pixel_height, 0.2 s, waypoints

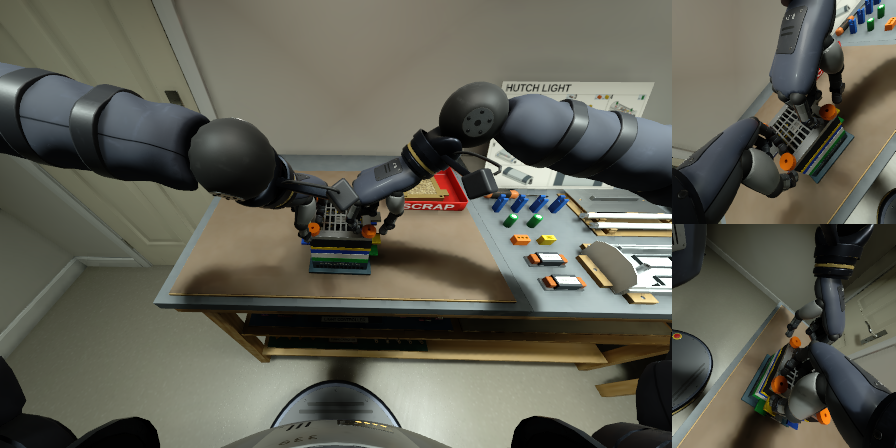R 62 311 269, 0 100 0, -100 0 2, 20, tips 16 23 124, 15 70 125, 7 45 65, -10 42 58, -22 41 53. L -42 311 274, 0 100 -1, -37 -1 -93, 19, tips 15 -23 124, 15 -71 125, 7 -44 65, -10 -42 58, -22 -41 53. Base. Head 0 48. Camera 466, 0 74 67, 100 0 0

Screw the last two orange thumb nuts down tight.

R368227154501449500502t500498500i500502500m500500506r500499506l500499503 L312226154500449500502t500502500i500500500m500500507r500501505l501501504 B500500500
